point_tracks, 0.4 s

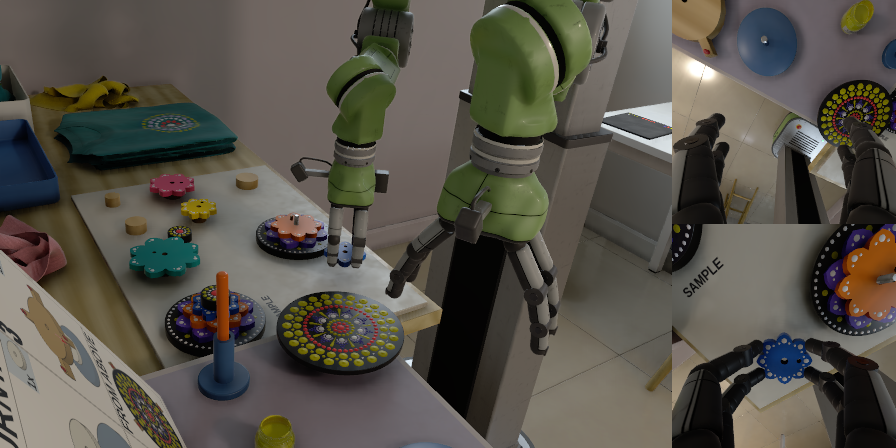R 14 38 987, -8 88 47, 4 -46 88, 45, tips 18 -30 147, 18 31 147, -18 31 147, -18 -30 146. L 133 79 626, -9 88 47, -86 -30 41, 126, tips 18 74 147, 18 -74 147, -18 -74 147, -18 74 147. Base. Camera 1338, 8 -88 -47
0: (351.1, 177.0, 0.931)
1: (343.3, 258.2, 0.958)
2: (344.2, 237.4, 1.016)
3: (0.018, -0.030, 0.147)
4: (0.018, 0.031, 0.147)
5: (-0.018, 0.031, 0.147)
6: (-0.018, -0.030, 0.146)
10: (494.4, 193.3, 0.570)
11: (402.7, 277.6, 0.656)
12: (543.1, 330.1, 0.597)
13: (0.018, 0.074, 0.147)
14: (0.018, -0.074, 0.147)
15: (-0.018, -0.074, 0.147)
16: (-0.018, 0.074, 0.147)
base: (0.000, 0.000, 0.000)

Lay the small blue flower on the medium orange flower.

0: (324.0, 146.7, 0.965)
1: (321.6, 223.6, 1.001)
2: (314.8, 208.9, 1.043)
3: (0.018, -0.021, 0.145)
4: (0.018, 0.017, 0.144)
5: (-0.018, 0.017, 0.144)
6: (-0.018, -0.018, 0.144)
10: (494.4, 193.5, 0.570)
11: (402.7, 277.9, 0.656)
12: (543.2, 330.4, 0.596)
